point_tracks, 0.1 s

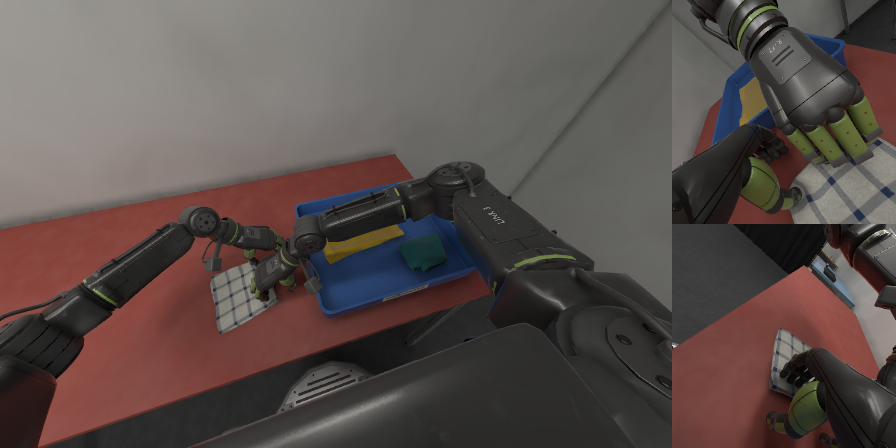R -151 179 601, 0 62 78, -95 23 -19, 50, tips 15 14 124, 21 80 125, 4 79 125, -12 80 122, -28 81 109. L -195 104 662, -1 63 78, -95 23 -20, 50, tips 15 -14 125, 21 -79 125, 4 -80 125, -13 -80 122, -28 -82 110. Base. Camera 608, 0 -62 -78
0: (267.1, 270.0, 0.508)
1: (290.7, 287.4, 0.608)
2: (263.8, 295.1, 0.595)
3: (0.015, 0.014, 0.124)
4: (0.021, 0.080, 0.125)
5: (0.004, 0.079, 0.125)
6: (-0.012, 0.080, 0.122)
7: (-0.028, 0.081, 0.109)
10: (257.0, 234.6, 0.568)
11: (255.0, 262.3, 0.655)
12: (279.6, 255.9, 0.669)
13: (0.015, -0.014, 0.125)
14: (0.021, -0.079, 0.125)
15: (0.004, -0.080, 0.125)
16: (-0.013, -0.080, 0.122)
17: (-0.028, -0.082, 0.110)
base: (0.000, 0.000, 0.000)

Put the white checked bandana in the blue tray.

0: (267.7, 268.5, 0.503)
1: (291.2, 286.4, 0.604)
2: (264.1, 294.1, 0.590)
5: (0.004, 0.080, 0.126)
6: (-0.013, 0.080, 0.122)
10: (257.6, 232.9, 0.564)
11: (255.4, 261.0, 0.650)
12: (280.4, 254.5, 0.665)
13: (0.015, -0.014, 0.124)
16: (-0.013, -0.080, 0.121)
